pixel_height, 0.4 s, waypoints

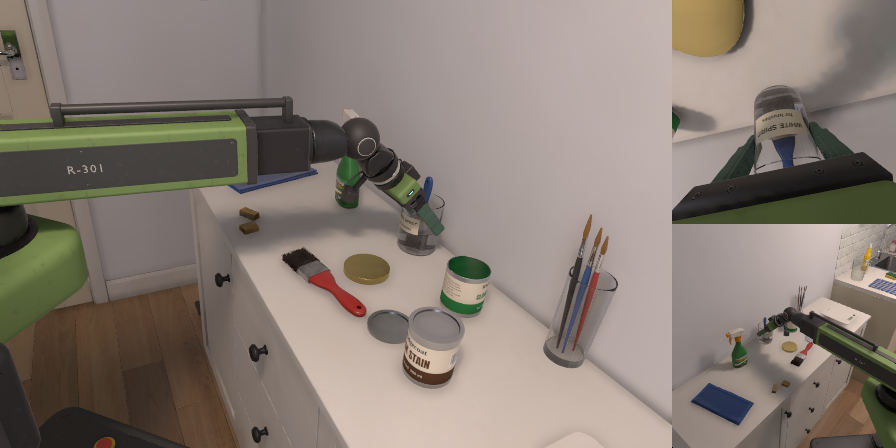R 212 447 869, 61 73 31, -46 0 89, 84. Camera 515, 3 48 88, 100 -6 0

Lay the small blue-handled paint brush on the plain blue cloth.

R412219068500500500491
